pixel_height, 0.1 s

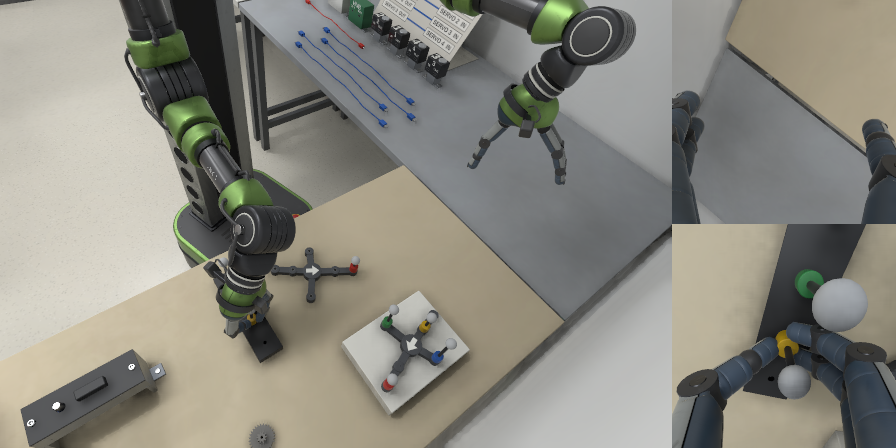R -99 716 281, 2 100 3, 53 -4 85, 6, tips 0 -12 144, 12 11 146, -12 11 146. L 375 483 496, 21 95 -25, -86 30 41, 126, tips 0 75 145, 12 -74 147, -12 -74 147. Base. Camera 753, 7 81 58, 100 -9 0

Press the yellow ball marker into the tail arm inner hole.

R250311057500499500494t500521489i500483492m500482491 L515166270t500500500 B500500500
